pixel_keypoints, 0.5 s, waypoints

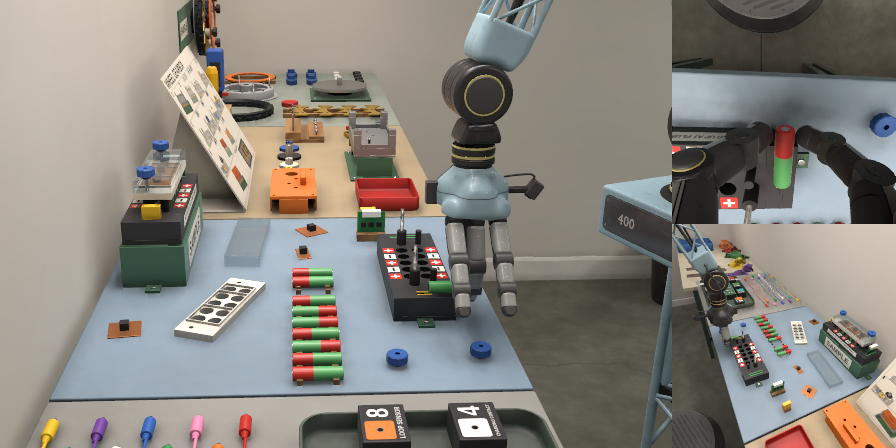R 191 84 1217, 0 95 31, 5 30 -95, 21, tips 0 -23 176, 30 124 157, 0 21 178, -30 124 157. Camera 558, 0 -94 -35

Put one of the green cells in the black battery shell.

R634465499627577496632590503t500503500i500496503m500495499r500496503
